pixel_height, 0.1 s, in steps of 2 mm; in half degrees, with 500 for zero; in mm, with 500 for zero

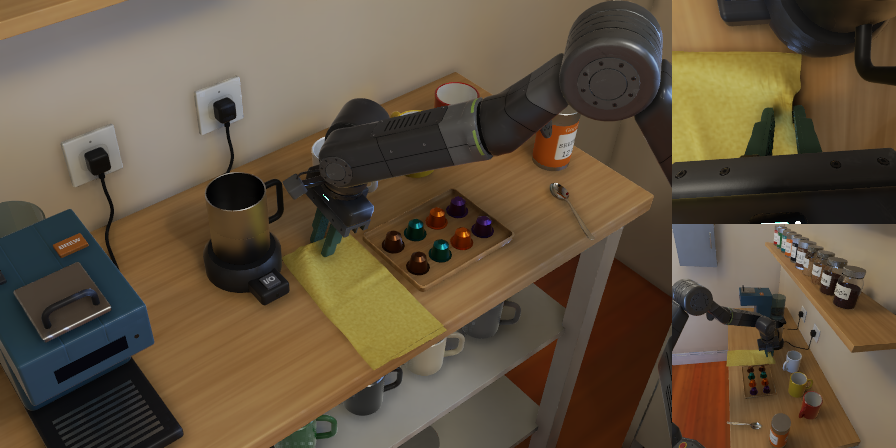R -25 891 939, -24 97 3, -58 -17 80, 20. Camera 1774, 0 67 74, 100 1 0

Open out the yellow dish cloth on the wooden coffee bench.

R318237441500500500500
